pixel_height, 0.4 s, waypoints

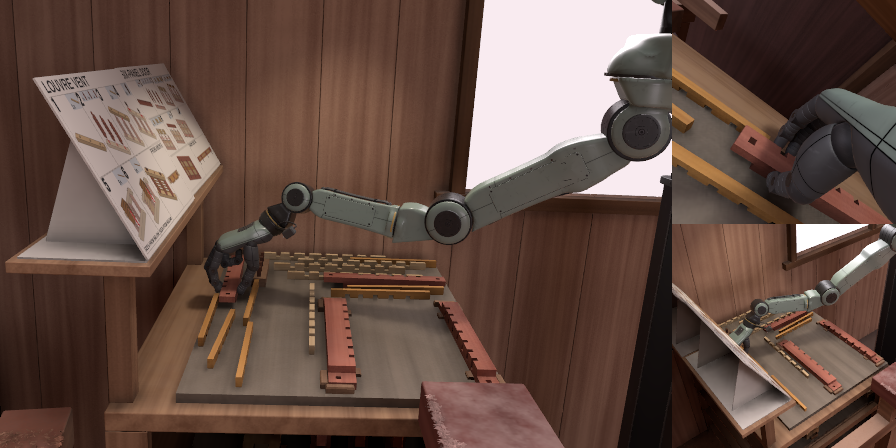R -221 544 1452, -14 99 0, -99 -14 -5, 31, tips 19 31 148, 30 81 150, 8 81 150, -13 50 69. Base. Camera 592, 1 26 97, 100 -5 0

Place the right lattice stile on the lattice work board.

R229285049500500500504t500497500i500502500m500502500r500500501 B500500500
